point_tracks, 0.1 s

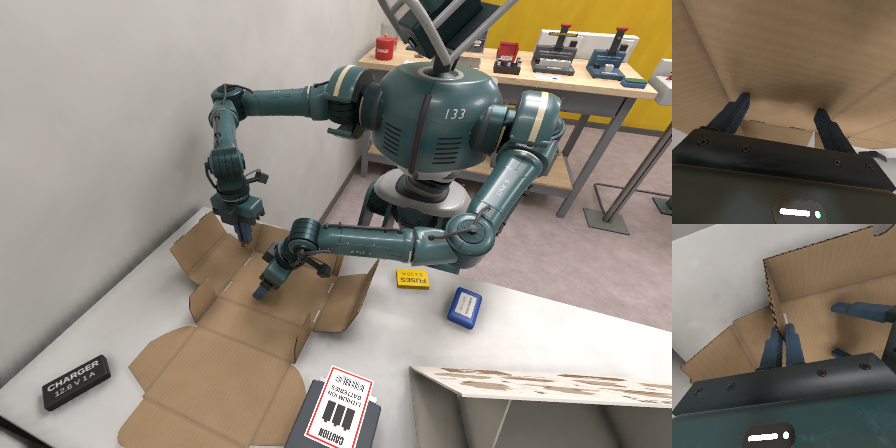R -226 33 800, 0 76 65, 93 25 -28, 7. L -160 132 773, -48 51 71, -38 61 -69, 90. Base. Camera 628, 0 -75 -66
0: (234.6, 197.1, 0.722)
1: (239.6, 234.9, 0.804)
2: (248.7, 237.7, 0.796)
10: (287.3, 256.2, 0.687)
11: (255.9, 295.4, 0.735)
12: (279.9, 262.1, 0.811)
base: (0.000, 0.000, 0.000)

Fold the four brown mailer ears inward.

0: (235.1, 194.9, 0.723)
1: (236.9, 231.4, 0.809)
2: (253.3, 236.4, 0.795)
10: (288.1, 259.1, 0.698)
11: (258.3, 298.6, 0.745)
12: (281.2, 264.9, 0.822)
